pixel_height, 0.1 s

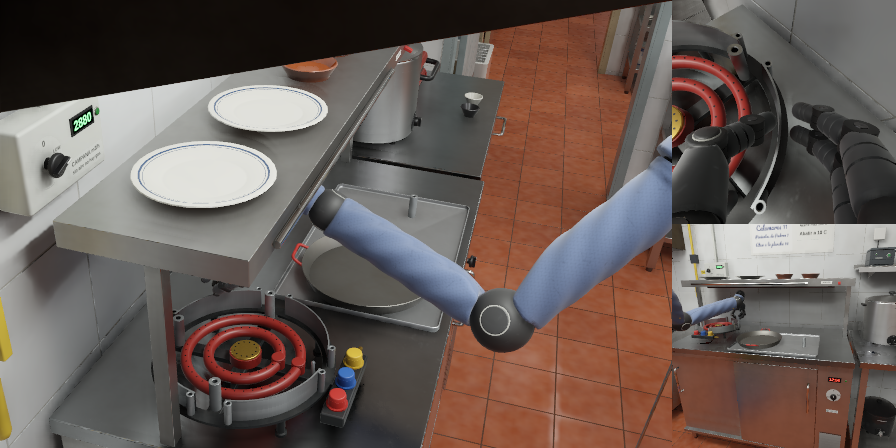R -205 943 1314, -58 77 -26, -45 -4 89, 16, tips 0 -20 176, 15 18 178, -15 18 178. Base. Camera 1070, 3 51 86, 100 -5 0

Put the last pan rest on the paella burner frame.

R227269136500517501499t500501500i500500500m500500500 B500500500
